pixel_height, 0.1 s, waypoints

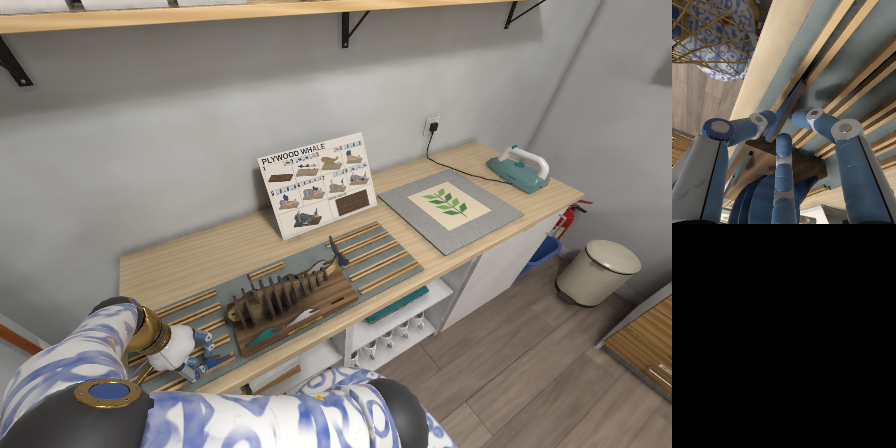R -316 673 259, 20 97 11, -49 0 87, 20, tips 0 -17 146, 16 9 147, -16 9 147. Base. Camera 731, 0 68 74, 100 0 0

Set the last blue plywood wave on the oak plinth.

R201362048500500500492t500504500i496497500m504497500 B500500499
